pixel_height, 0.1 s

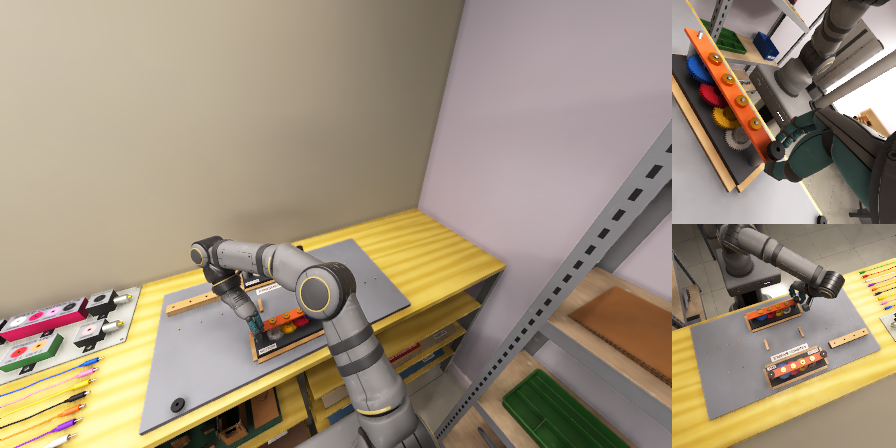R -208 528 330, 3 100 -3, 69 -4 -73, 30, tips 13 18 104, 20 61 105, 6 61 105. Base. Camera 624, 0 55 83, 100 0 0

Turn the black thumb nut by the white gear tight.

R253324097500486500499t500500500i500499500 B500500500
